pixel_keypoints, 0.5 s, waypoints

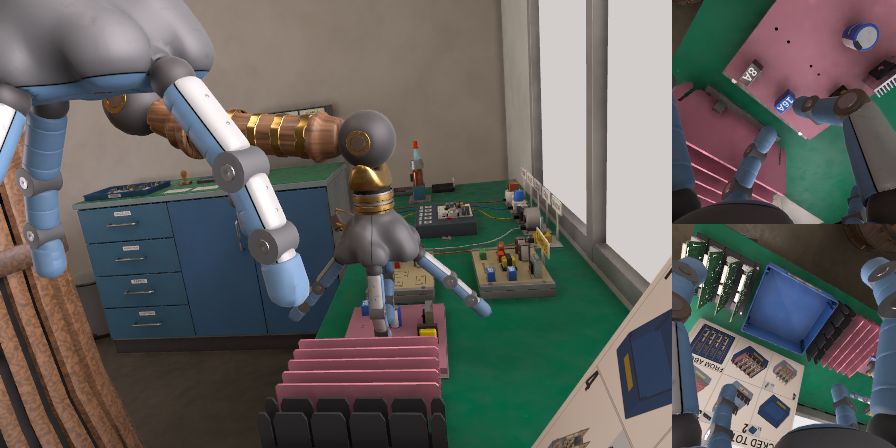R -122 26 318, 13 96 25, 48 -28 83, 195, tips 0 -110 179, 109 0 179, 0 109 179, -109 0 179. L 77 152 765, 12 96 25, 20 -27 94, 34, tips 0 27 179, 145 0 159, 0 -27 179, -147 0 157. Base. Camera 428, -13 -96 -25

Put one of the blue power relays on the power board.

R265273499134682499414492499 L543571517552663518549691513t500499500i502500498m500501500r500500500 B500500500
